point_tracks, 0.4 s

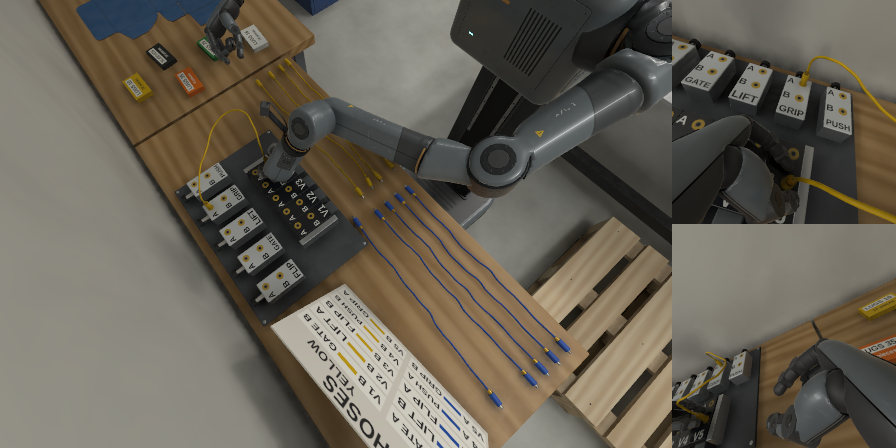R -273 -443 813, 41 90 17, -91 39 14, 10, tips 17 28 124, 25 65 125, 6 43 75, -13 40 67. L -177 -163 794, -40 -28 87, 33 -93 -14, 11, tips 14 -28 123, 25 -66 124, 6 -45 68, -13 -42 61. Base. Camera 754, -5 -34 -94
0: (210.3, 9.4, 0.793)
1: (236.8, 52.6, 0.810)
2: (227.0, 57.9, 0.815)
3: (0.017, 0.028, 0.124)
4: (0.025, 0.065, 0.125)
5: (0.006, 0.043, 0.075)
6: (-0.013, 0.040, 0.067)
10: (277.6, 165.2, 0.689)
11: (268.3, 154.1, 0.791)
12: (264.7, 165.7, 0.796)
13: (0.014, -0.028, 0.123)
14: (0.025, -0.066, 0.124)
15: (0.006, -0.045, 0.068)
16: (-0.013, -0.042, 0.061)
base: (0.000, 0.000, 0.000)

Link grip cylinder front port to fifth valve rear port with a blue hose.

0: (213.1, 12.3, 0.778)
1: (240.6, 57.6, 0.804)
2: (230.5, 62.7, 0.808)
10: (281.7, 165.7, 0.672)
11: (271.6, 154.4, 0.774)
12: (267.9, 166.1, 0.778)
13: (0.017, -0.027, 0.123)
14: (0.025, -0.065, 0.125)
15: (0.006, -0.044, 0.075)
16: (-0.013, -0.040, 0.067)
